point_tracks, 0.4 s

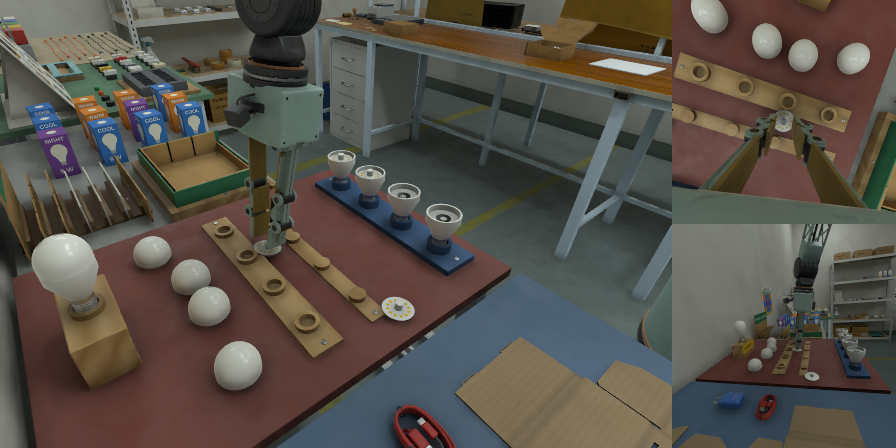R -115 6 678, -13 86 49, -74 -41 53, 32. Base. Camera 436, 0 -82 -57
0: (270.5, 159.9, 0.620)
1: (277.3, 233.2, 0.665)
2: (257.3, 220.5, 0.692)
base: (0.000, 0.000, 0.000)

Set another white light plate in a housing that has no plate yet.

0: (271.2, 165.8, 0.625)
1: (272.8, 235.3, 0.675)
2: (261.7, 228.1, 0.690)
